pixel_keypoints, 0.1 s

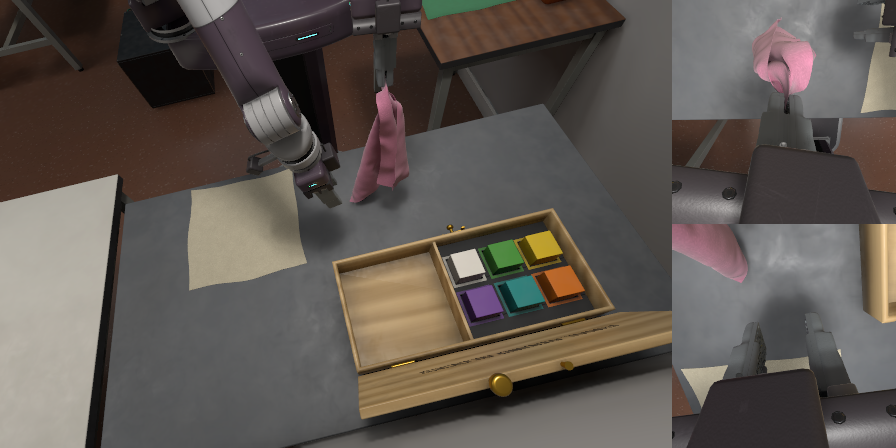R -10 -62 648, 34 38 86, 21 86 -47, 35. L 79 -240 543, 11 66 74, -99 8 7, 2. Base. Camera 1475, -10 -46 -88

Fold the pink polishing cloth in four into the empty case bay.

R471398506491435506497469506 L563167542552290537568288535 B500500500
